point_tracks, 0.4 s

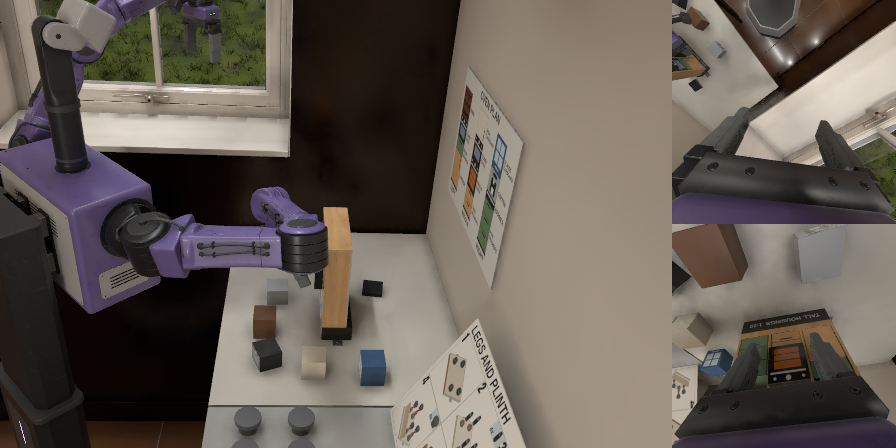R -80 121 1611, 35 80 50, -5 -51 86, 71. L -346 -446 1687, -6 86 51, -72 -39 57, 94. Base. Camera 1069, 5 -86 -51
0: (284.3, 233.4, 1.551)
1: (303.1, 282.3, 1.572)
2: (302.7, 261.2, 1.650)
10: (199.6, 4.0, 1.625)
11: (189.1, 46.3, 1.720)
12: (215.5, 56.8, 1.654)
base: (0.000, 0.000, 0.000)

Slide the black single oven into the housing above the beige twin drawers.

0: (284.5, 233.5, 1.551)
1: (303.1, 277.4, 1.589)
2: (302.9, 265.9, 1.632)
10: (199.6, 3.9, 1.625)
11: (189.0, 46.3, 1.719)
12: (215.4, 56.8, 1.654)
